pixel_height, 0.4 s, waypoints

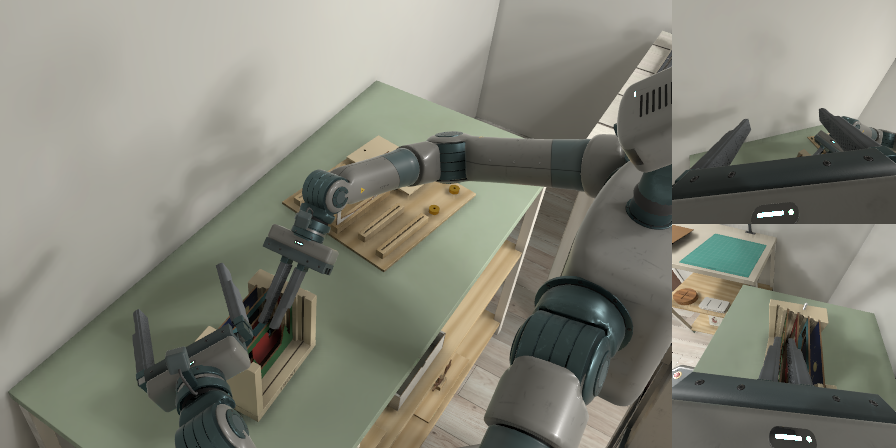R -81 1061 837, -37 67 -64, -87 -1 49, 13. L -193 815 681, -29 11 95, 86 -41 32, 128. Base. Camera 1223, 3 70 72, 100 -4 0

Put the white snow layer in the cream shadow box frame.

R278290202500502500500 L182296408 B500500500
